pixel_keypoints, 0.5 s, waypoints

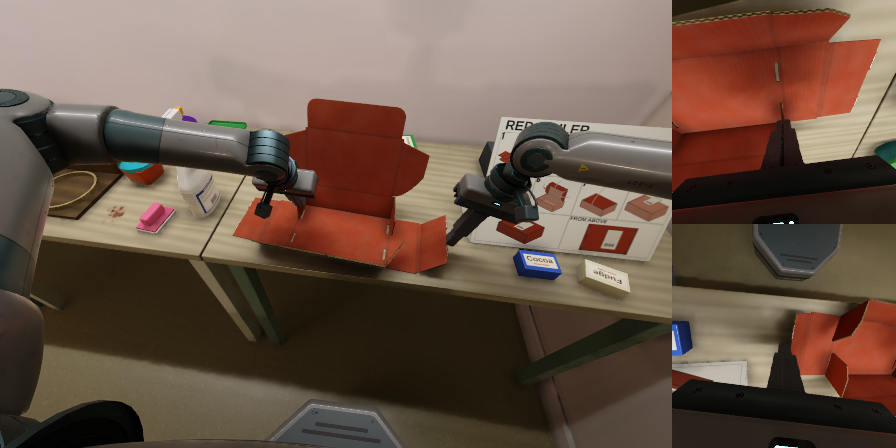R 270 35 640, -22 60 77, -95 -31 -3, 0. L -95 -60 723, 8 22 97, -98 -15 12, 2. Base. Camera 1350, 0 -65 -76

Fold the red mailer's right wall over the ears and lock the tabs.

R632469512600518511590510507 L453441504462466502467467503 B500500500
